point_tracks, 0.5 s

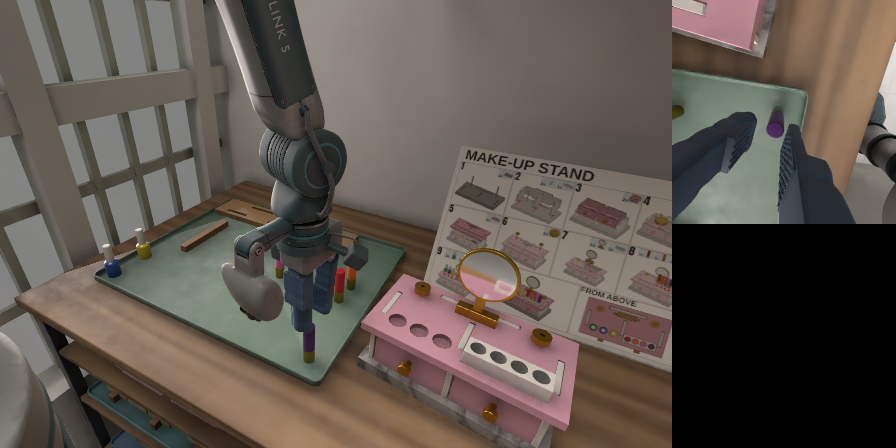R -46 140 540, -4 87 49, -57 39 -72, 28. Base. Camera 483, 4 -87 -49
0: (302.7, 250.3, 0.481)
1: (313.4, 310.0, 0.558)
2: (292.5, 328.9, 0.523)
base: (0.000, 0.000, 0.000)

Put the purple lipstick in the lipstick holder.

0: (303.8, 272.6, 0.499)
1: (314.0, 327.4, 0.576)
2: (293.8, 346.8, 0.541)
